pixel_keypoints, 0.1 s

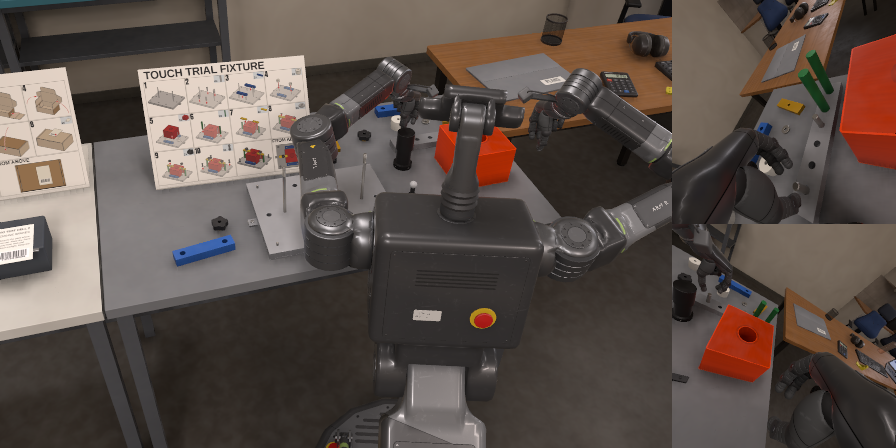R 476 -198 1553, -4 74 67, 3 -67 74, 29, tips 16 25 124, 24 69 125, 6 69 125, -10 40 66, -22 39 59. L 196 -280 1824, -3 74 67, -47 58 -67, 30, tips 15 -24 125, 24 -69 125, 6 -70 126, -10 -40 66, -21 -40 59. Base. Camera 1084, 4 -74 -67

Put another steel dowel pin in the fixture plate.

R712308499701381501697366498t500500500i500500500m500500500r500500499l501500500 L574294502566357504572346501t500495500i500504500m500505500l499500499
